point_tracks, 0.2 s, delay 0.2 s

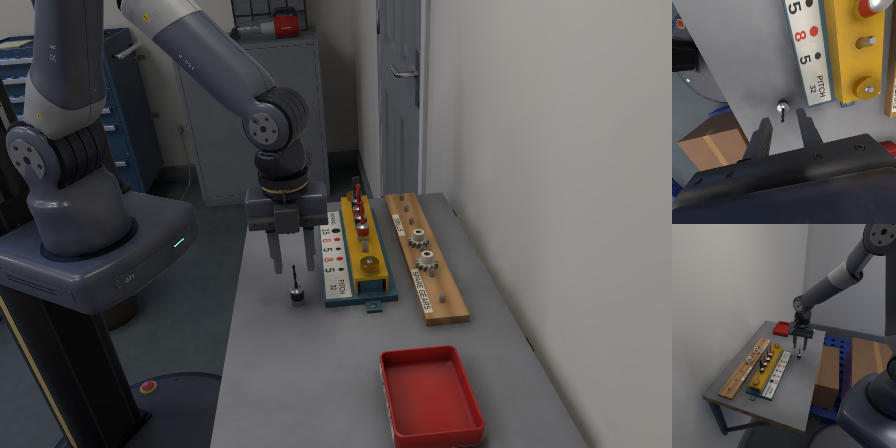R -63 58 754, 6 86 50, 100 -8 3, 37. Base. Camera 502, -7 -86 -50
0: (284.6, 190.2, 0.695)
1: (274.4, 263.2, 0.754)
2: (312.2, 259.9, 0.755)
base: (0.000, 0.000, 0.000)

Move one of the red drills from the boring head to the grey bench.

0: (307.8, 135.3, 0.690)
1: (295.4, 213.0, 0.749)
2: (333.5, 209.9, 0.751)
